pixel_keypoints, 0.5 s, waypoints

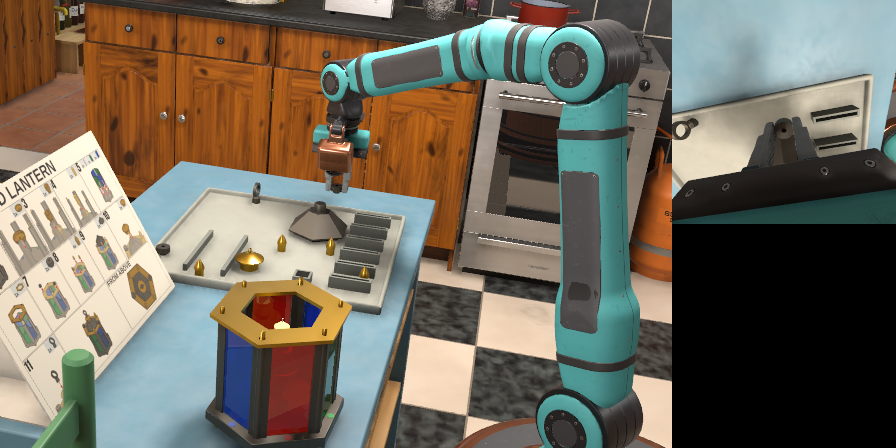R 2 -81 1843, -9 91 39, 99 14 -10, 24. Camera 731, 8 -91 -39

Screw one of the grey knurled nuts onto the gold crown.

R499351381489444381499443387
